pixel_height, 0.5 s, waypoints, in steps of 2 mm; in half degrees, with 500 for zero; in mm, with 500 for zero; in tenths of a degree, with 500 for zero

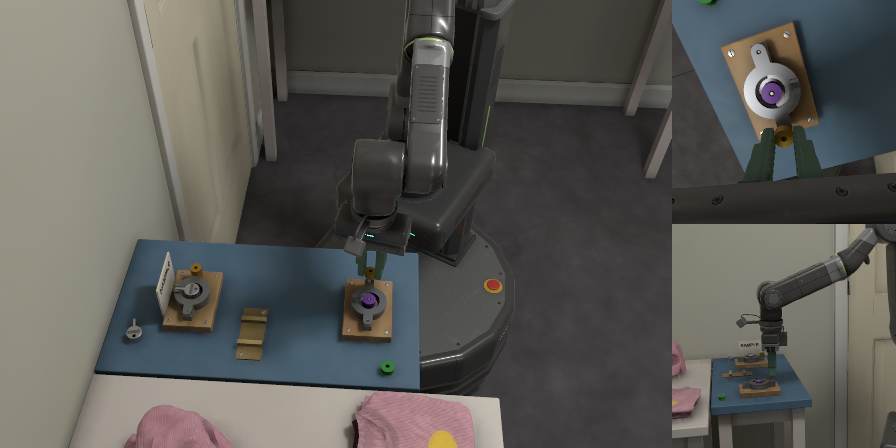R 58 948 802, 0 100 0, -96 0 28, 17. Base. Camera 1792, 0 72 69, 100 0 0

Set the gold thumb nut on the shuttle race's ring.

R370270419500500500494 B500500500
